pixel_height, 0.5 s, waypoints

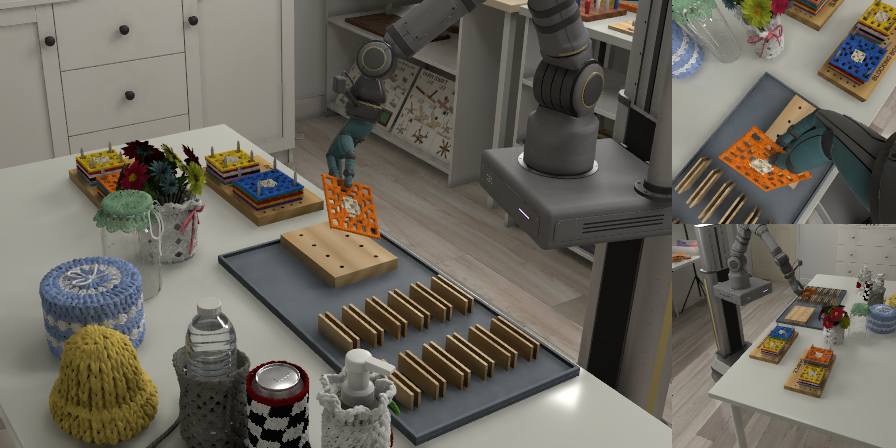R 23 666 1465, 8 62 -78, -53 69 49, 2, tips 13 30 105, 18 44 106, 3 46 105. Base. Camera 828, 1 45 89, 100 -1 0

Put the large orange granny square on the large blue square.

R315163141454587480498t501508498i499495498m500498500 B500500500
